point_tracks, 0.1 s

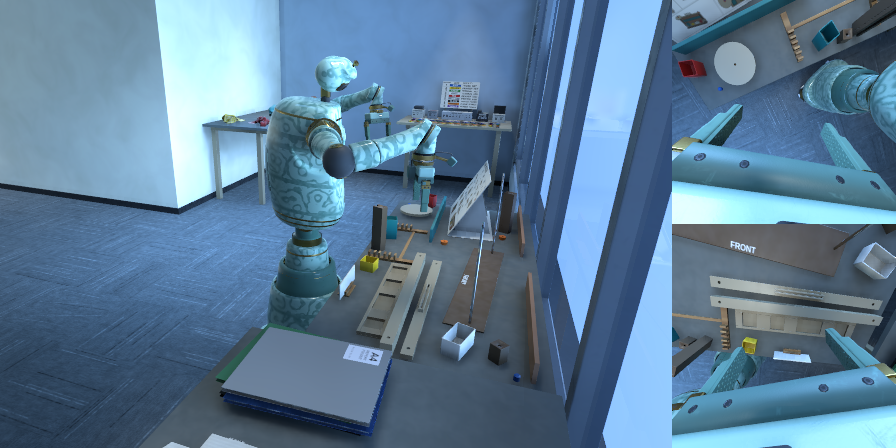R 261 -68 1413, -2 94 35, 3 35 -94, 110. L 198 -393 2111, 9 98 19, -83 18 -53, 110. Base. Camera 744, 2 -94 -35
0: (422.2, 163.0, 1.371)
1: (414.9, 194.9, 1.474)
2: (423.3, 207.6, 1.352)
10: (375.7, 111.9, 2.089)
11: (366.5, 139.5, 2.077)
12: (388.2, 137.3, 2.146)
base: (0.000, 0.000, 0.000)

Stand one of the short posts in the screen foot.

0: (422.0, 163.1, 1.370)
1: (414.8, 195.0, 1.473)
2: (423.1, 207.7, 1.351)
10: (375.6, 111.8, 2.088)
11: (366.4, 139.4, 2.076)
12: (388.1, 137.2, 2.145)
base: (-0.007, -0.040, 0.006)
